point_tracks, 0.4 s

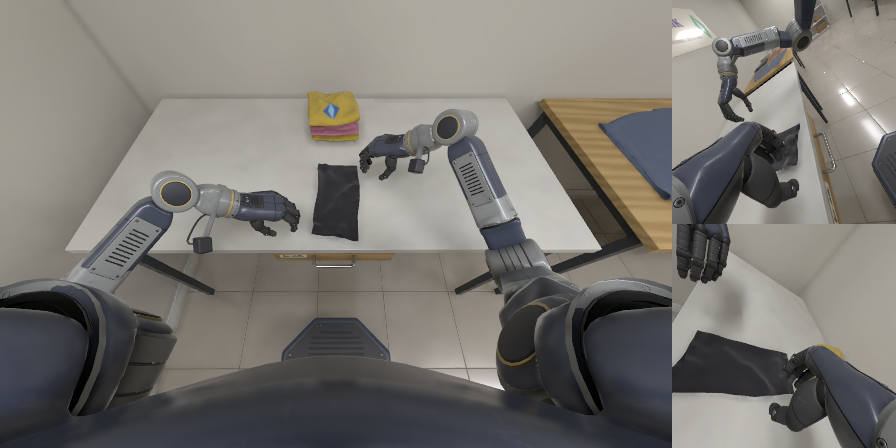R 108 -148 639, -12 43 90, -86 -50 13, 36, tips 15 21 124, 21 72 125, 4 72 125, -12 73 122, -27 74 109. L -133 14 559, 17 45 88, -95 30 3, 36, tips 15 -21 124, 21 -72 125, 4 -72 125, -13 -72 122, -27 -75 110. Base. Head 0 60. Camera 1416, 0 -49 -87
0: (386.3, 139.0, 0.532)
1: (381.5, 175.7, 0.636)
2: (364.3, 166.6, 0.643)
3: (0.015, 0.021, 0.124)
4: (0.021, 0.072, 0.125)
5: (0.004, 0.072, 0.125)
6: (-0.012, 0.073, 0.122)
7: (-0.027, 0.074, 0.109)
10: (259.2, 203.3, 0.454)
11: (271.0, 232.1, 0.560)
12: (292.1, 225.3, 0.559)
13: (0.015, -0.021, 0.124)
14: (0.021, -0.072, 0.125)
15: (0.004, -0.072, 0.125)
16: (-0.013, -0.072, 0.122)
17: (-0.027, -0.075, 0.110)
base: (0.000, 0.000, 0.000)
head: (-0.002, 1.048)

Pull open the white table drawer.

0: (386.4, 139.1, 0.531)
1: (381.6, 175.9, 0.635)
2: (364.3, 166.8, 0.642)
4: (0.021, 0.073, 0.126)
5: (0.004, 0.073, 0.126)
7: (-0.027, 0.074, 0.110)
10: (259.1, 203.6, 0.454)
11: (270.9, 232.3, 0.560)
12: (292.1, 225.6, 0.558)
13: (0.015, -0.022, 0.124)
15: (0.004, -0.072, 0.126)
base: (-0.106, 0.000, -0.001)
head: (0.000, 1.046)
